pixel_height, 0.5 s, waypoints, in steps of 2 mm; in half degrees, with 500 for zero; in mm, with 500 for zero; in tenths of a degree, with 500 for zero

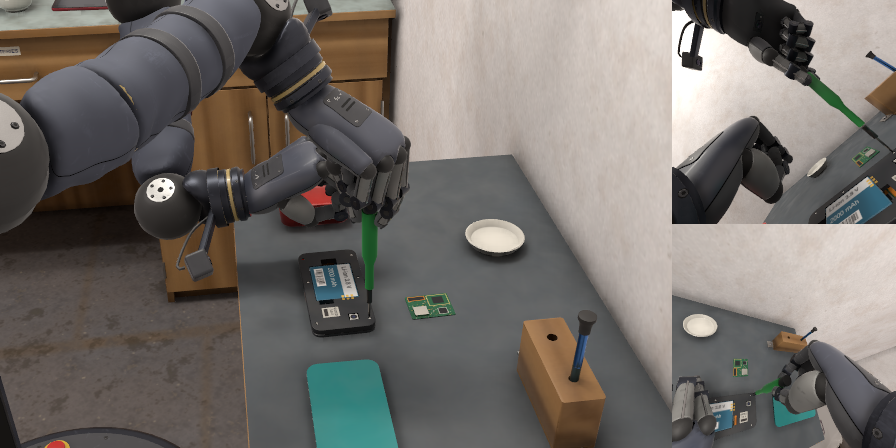R 30 465 714, 3 100 1, 92 -2 -40, 2, tips 17 34 124, 16 58 125, 6 45 63, -10 43 56, -22 42 50. L 33 528 830, 85 49 19, -51 86 6, 0, tips 21 -44 80, 18 -48 125, 6 -43 74, -10 -40 67, -22 -39 60. Base. Camera 1489, 0 56 83, 100 1 0

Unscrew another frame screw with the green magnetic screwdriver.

R368215511500500500498t502526489i504474488m500500500r500499500l500500500 L367203481500500501500t500500499i500500500m500500500r500500500l500500500 B501500500
